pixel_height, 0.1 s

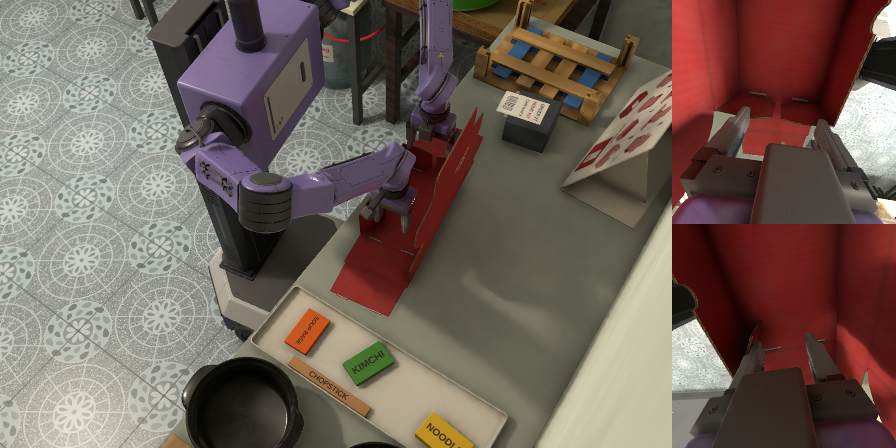R 52 1328 895, 0 100 0, 88 1 -48, 60. L 153 1298 1079, -1 100 0, -87 0 49, 93. Base. Camera 1387, -5 83 56, 100 6 0

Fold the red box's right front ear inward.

R389213057501500500500 L430152073501500500501 B500500500
